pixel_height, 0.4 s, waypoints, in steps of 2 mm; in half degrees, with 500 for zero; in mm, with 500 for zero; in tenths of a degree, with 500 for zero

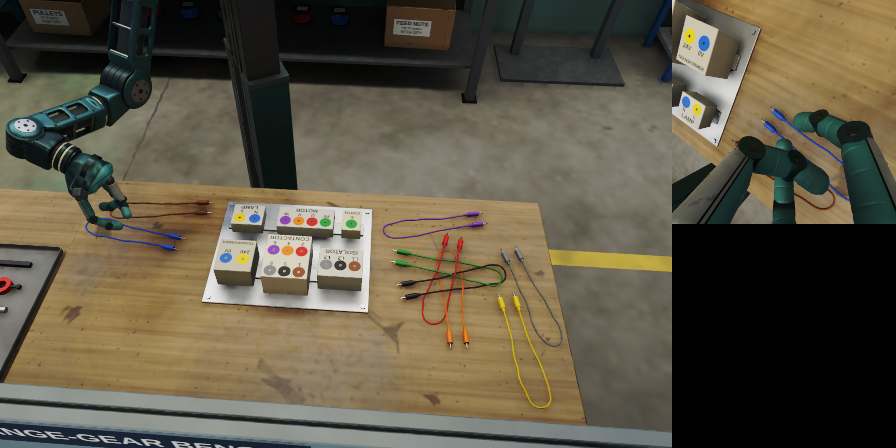R -457 880 741, 42 88 -21, -88 45 15, 29, tips 0 29 106, 17 10 152, -17 10 152. Base. Camera 1866, 0 77 63, 100 0 0

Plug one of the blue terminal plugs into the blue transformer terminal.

R150216458508499472499t500500500i500500500m500500500 B500500500
